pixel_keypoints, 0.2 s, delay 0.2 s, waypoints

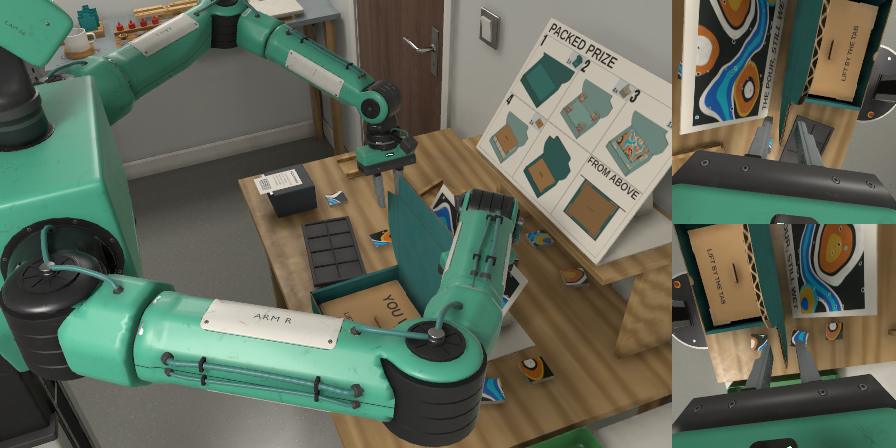R 225 123 1094, 2 65 76, 93 -28 22, 30. L 114 -52 1338, 14 88 45, -94 26 -23, 30. Base. Camera 1020, -7 -78 -62

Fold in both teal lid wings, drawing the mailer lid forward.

R640542500625609503635603497 L546381499549463502557459497 B500500500
